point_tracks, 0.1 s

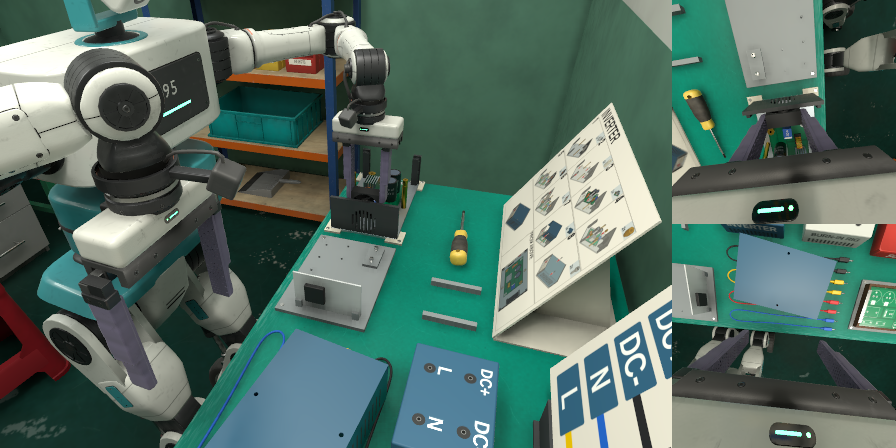R -165 112 498, 3 82 57, -37 54 -76, 128. L 64 -65 943, 3 82 57, -94 -17 29, 59. Base. Camera 579, -3 -82 -57
0: (158.0, 237.5, 0.429)
1: (222.8, 282.1, 0.553)
2: (138.0, 378.3, 0.442)
10: (366.6, 138.9, 0.874)
11: (347.8, 189.3, 0.954)
12: (384.2, 195.0, 0.932)
base: (0.000, 0.000, 0.000)

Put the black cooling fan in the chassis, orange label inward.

0: (158.1, 237.7, 0.429)
1: (222.9, 282.3, 0.554)
2: (138.1, 378.4, 0.442)
10: (366.5, 140.9, 0.877)
11: (349.5, 191.3, 0.956)
12: (382.3, 196.4, 0.935)
